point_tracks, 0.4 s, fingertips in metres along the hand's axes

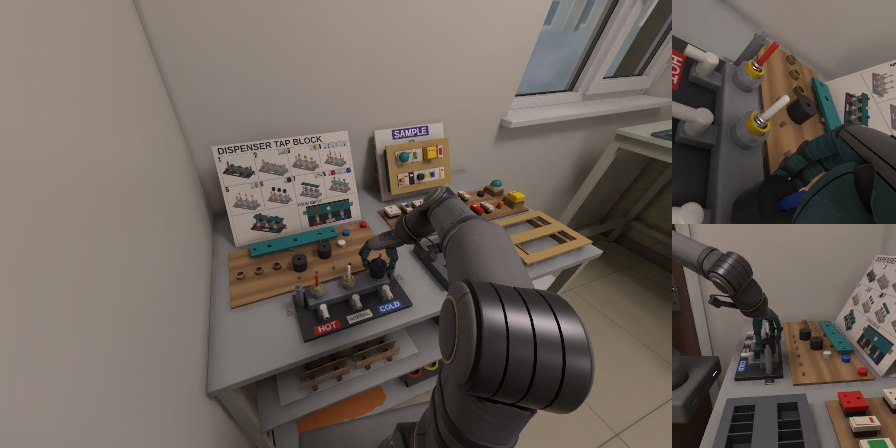R 101 103 619, 0 79 62, -95 -19 24, 37, tips 12 13 104, 18 63 106, 4 63 106. Camera 538, 0 -79 -62
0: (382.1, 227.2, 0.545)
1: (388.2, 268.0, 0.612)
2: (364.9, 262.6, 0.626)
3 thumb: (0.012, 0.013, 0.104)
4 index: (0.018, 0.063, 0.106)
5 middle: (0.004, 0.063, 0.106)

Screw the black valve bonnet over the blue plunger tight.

0: (381.9, 226.9, 0.546)
1: (379.9, 271.3, 0.604)
2: (372.9, 259.3, 0.635)
3 thumb: (0.014, 0.029, 0.102)
4 index: (0.017, 0.053, 0.104)
5 middle: (0.004, 0.057, 0.104)
